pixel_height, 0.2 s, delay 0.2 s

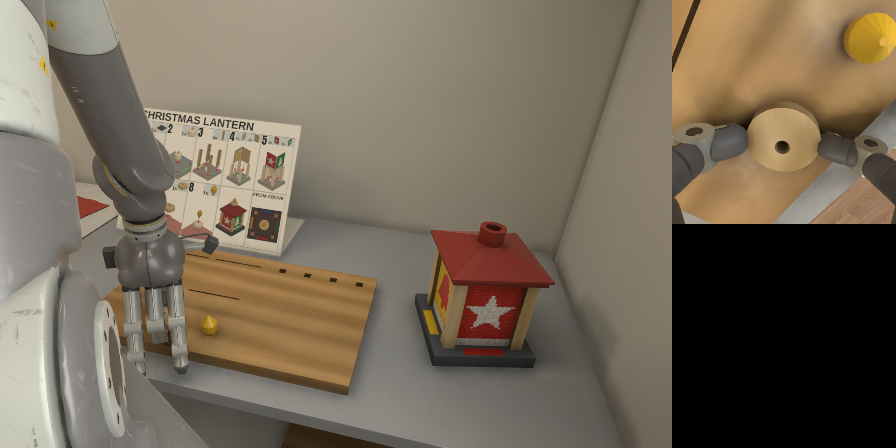R -270 509 595, -1 100 5, 29 5 -96, 49, tips 0 -39 162, 30 114 166, 0 34 161, -30 114 165. Camera 537, 2 46 89, 100 -5 0

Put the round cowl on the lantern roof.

R160309050497500499484t500507498i500487508m500488496r500487508
